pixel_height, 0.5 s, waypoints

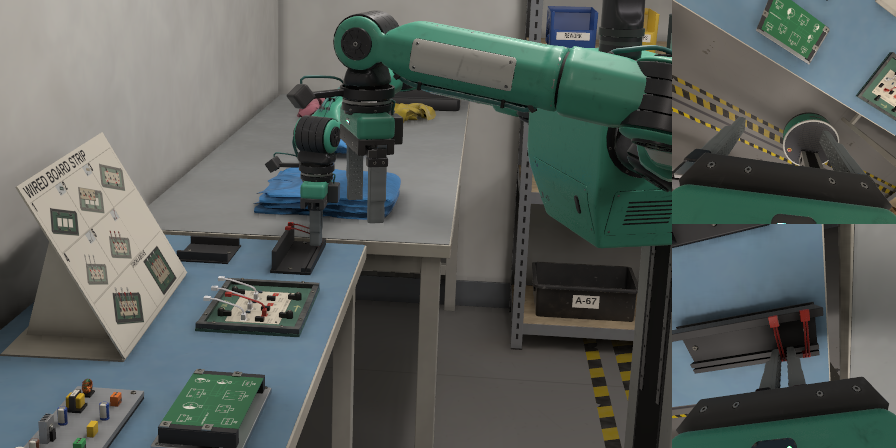R -31 624 2134, 0 100 -1, 13 1 99, 10. L 43 363 1413, 0 100 0, -20 0 98, 110. Base. Camera 653, 0 27 96, 100 -1 0

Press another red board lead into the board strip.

R314224059500500500490 L364201291 B500500500
